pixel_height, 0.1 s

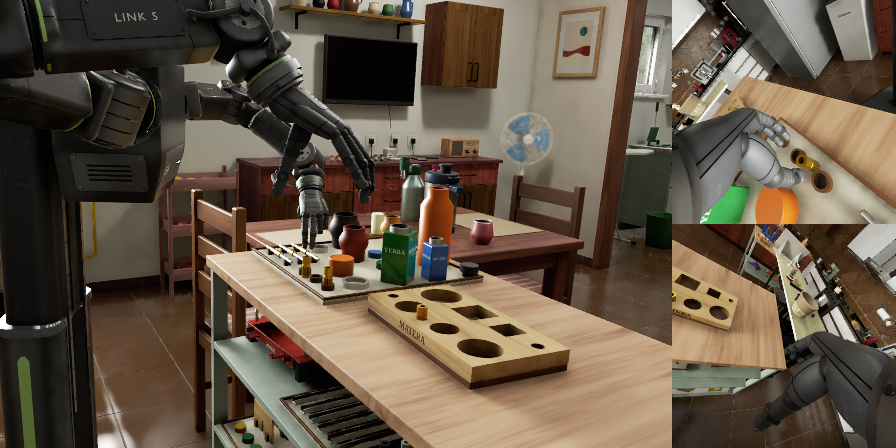R -13 107 667, 0 100 0, 100 0 -8, 81, tips 13 -10 103, 18 89 104, 3 90 105, -11 90 102, -24 88 86. L -54 329 1302, 0 100 0, -19 0 98, 40, tips 13 -13 105, 20 -65 105, 5 -66 106, -8 -33 56, -18 -33 50. Base. Camera 426, 1 21 98, 100 -4 0

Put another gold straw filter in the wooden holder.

R320189319 L306244087500500500494t500495500i500505500m500506500r500500500l500500500
